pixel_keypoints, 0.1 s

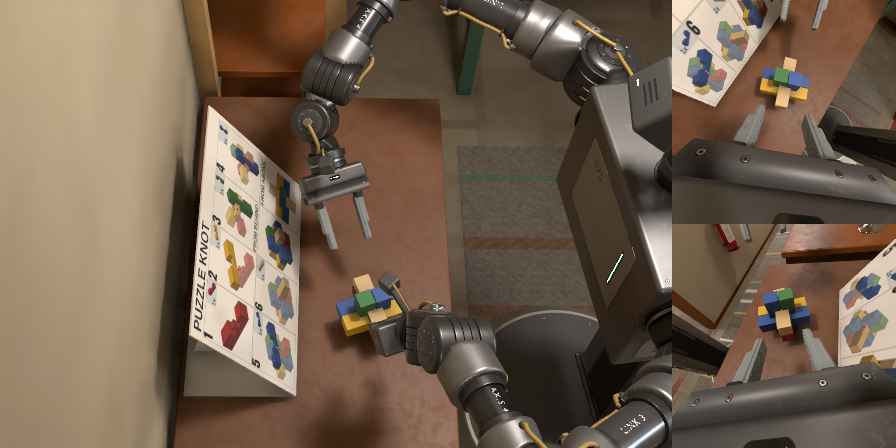R 23 22 1705, 28 95 9, -94 30 -19, 52. L 93 157 1565, -19 0 98, 94 -29 18, 52. Base. Camera 2440, 1 -49 -87

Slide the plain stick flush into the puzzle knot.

done
